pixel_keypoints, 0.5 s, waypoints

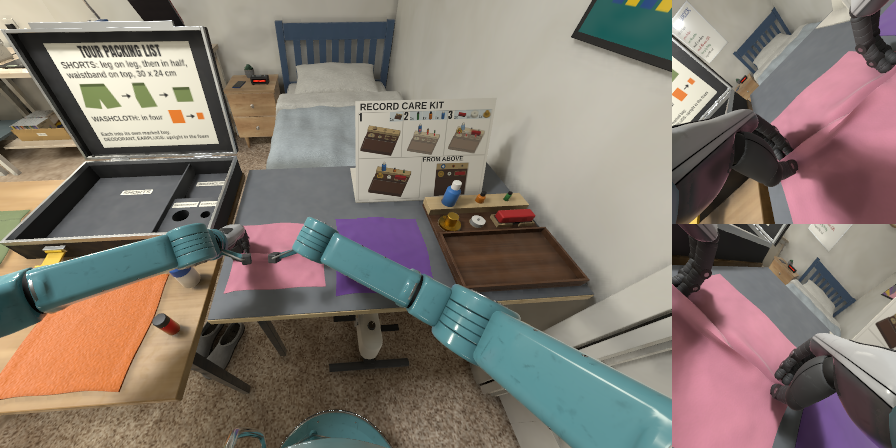R -59 76 660, -1 64 76, -6 -76 64, 8, tips 16 38 123, 21 60 124, 5 61 125. L -248 83 654, 0 64 77, 5 77 -64, 7, tips 16 -38 123, 21 -57 124, 4 -63 125. Base. Head 0 49. Camera 559, 0 -66 -75

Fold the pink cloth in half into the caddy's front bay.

R474499504477546506477537498t501509497i500492498m500496498 L392505507406552507408543500t500491497i499506498m500507498 B500500500
